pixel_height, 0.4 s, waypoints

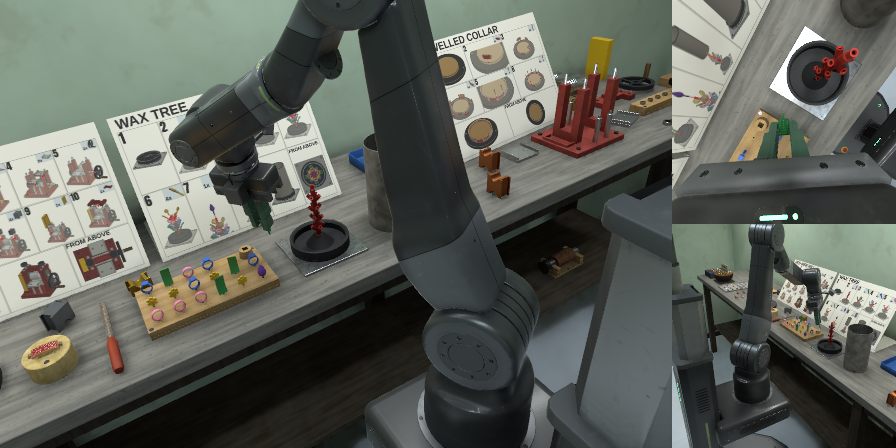R -187 481 774, 8 98 18, 91 0 -40, 15. Base. Camera 584, -6 54 84, 99 10 0

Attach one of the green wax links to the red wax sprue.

R280212109522553483485 B500500500
